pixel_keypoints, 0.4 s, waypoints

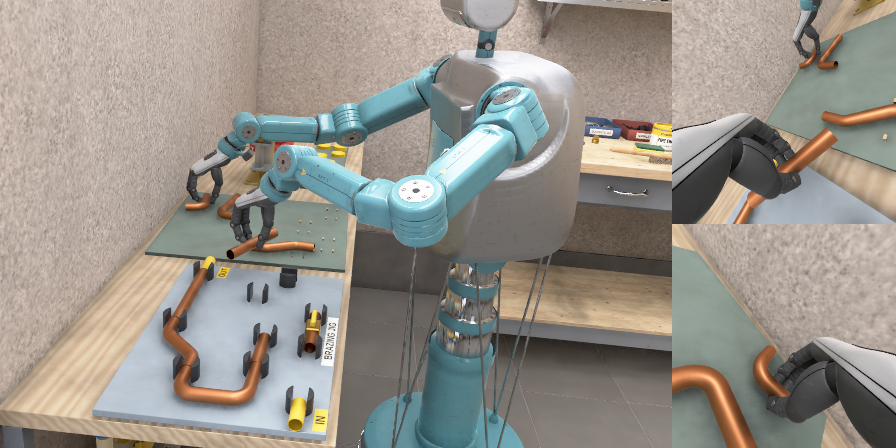R -350 -67 1724, -8 92 37, -98 0 -20, 16, tips 15 30 124, 24 62 125, 6 61 125. L -173 34 1349, -8 92 37, 87 25 -43, 16, tips 14 -30 124, 24 -61 125, 7 -62 126. Base. Camera 634, 8 -93 -37

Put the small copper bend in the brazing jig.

R373363484376428484368429485t502522492i499489496m500488495 L419442500421524502413521498t503478492i498512496m499511495 B500500500
